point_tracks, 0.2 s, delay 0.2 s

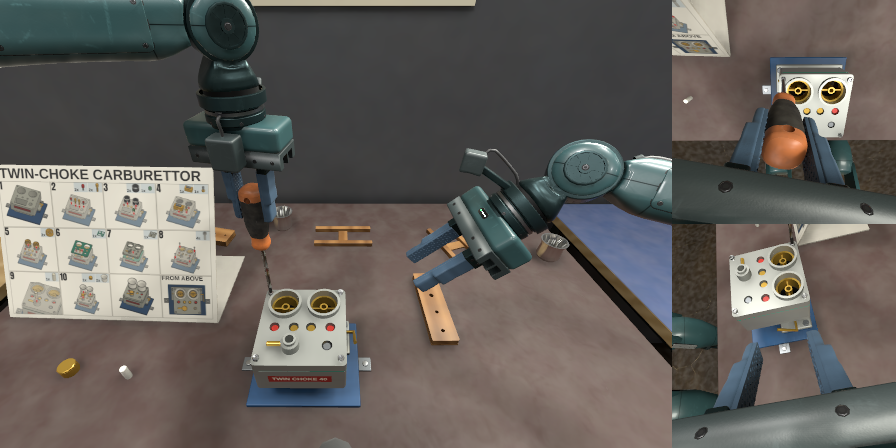R 117 60 420, -72 55 42, 0 -61 79, 43. L -108 -20 407, 0 80 60, 97 14 -19, 31. Base. Head 0 37. Camera 520, 0 -80 -60
0: (502.2, 217.6, 0.369)
1: (425.2, 283.9, 0.395)
2: (415.0, 250.8, 0.445)
10: (236.2, 118.1, 0.335)
11: (271.8, 210.6, 0.403)
12: (236.9, 205.8, 0.412)
base: (0.000, 0.000, 0.000)
head: (-0.002, 0.646)

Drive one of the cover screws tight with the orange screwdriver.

0: (501.8, 217.3, 0.370)
1: (425.0, 283.7, 0.395)
2: (414.8, 250.6, 0.445)
10: (237.4, 121.8, 0.337)
11: (256.0, 214.8, 0.402)
12: (253.7, 206.9, 0.417)
